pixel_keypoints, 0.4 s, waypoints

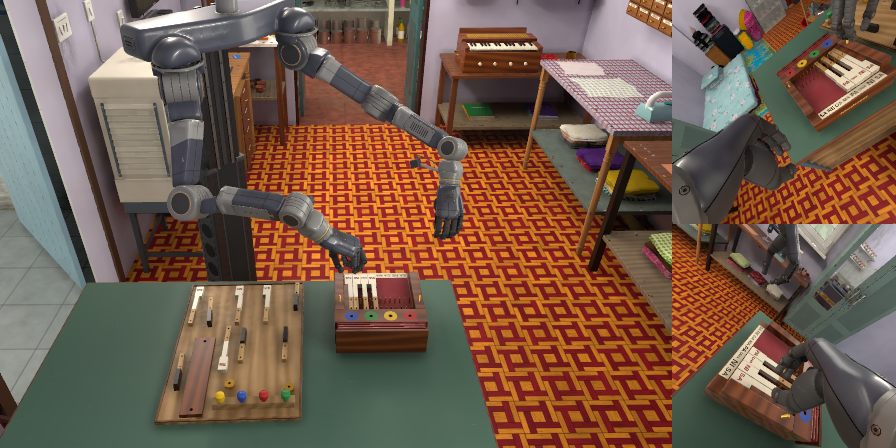R 31 117 1444, 8 82 57, 100 -9 -2, 20, tips 15 29 125, 24 65 125, 6 64 125, -10 41 63, -22 40 57. L 294 18 1566, -7 75 66, 3 -66 75, 20, tips 15 -29 124, 21 -64 125, 4 -64 126, -12 -65 122, -28 -67 109. Base. Camera 1890, 0 -83 -56

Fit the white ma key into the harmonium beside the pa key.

R445519513444574513459572513t500500500i500500500m500500500r500500502l501499503 L608460500599502498601514502t500499500i500500500m500499499r500500500l500500500 B500500500
